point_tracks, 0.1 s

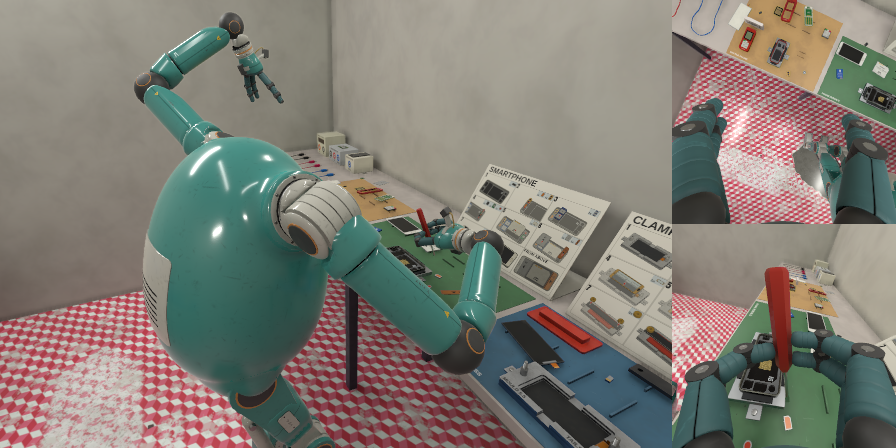R 253 19 1095, -41 -13 90, 84 -44 32, 13, tips 0 -16 129, 12 14 130, -12 14 130. L -234 -425 1288, 32 69 64, 70 28 -66, 126, tips 0 75 145, 12 -74 147, -12 -74 147. Base. Camera 626, -2 -91 -42
0: (452.2, 236.6, 0.987)
1: (418.9, 232.3, 1.090)
2: (427.9, 227.2, 1.100)
3: (0.000, -0.016, 0.129)
4: (0.012, 0.014, 0.130)
5: (-0.012, 0.014, 0.130)
10: (248.5, 62.1, 1.211)
11: (278.4, 98.0, 1.240)
12: (253.0, 95.3, 1.335)
13: (0.000, 0.075, 0.145)
14: (0.012, -0.074, 0.147)
15: (-0.012, -0.074, 0.147)
base: (0.000, 0.000, 0.000)

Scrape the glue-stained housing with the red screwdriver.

0: (439.4, 242.3, 1.018)
1: (409.9, 228.6, 1.117)
2: (415.6, 226.8, 1.123)
3: (0.000, -0.011, 0.127)
4: (0.012, 0.009, 0.127)
5: (-0.012, 0.010, 0.128)
10: (248.6, 62.2, 1.211)
11: (278.4, 98.1, 1.240)
12: (253.0, 95.3, 1.336)
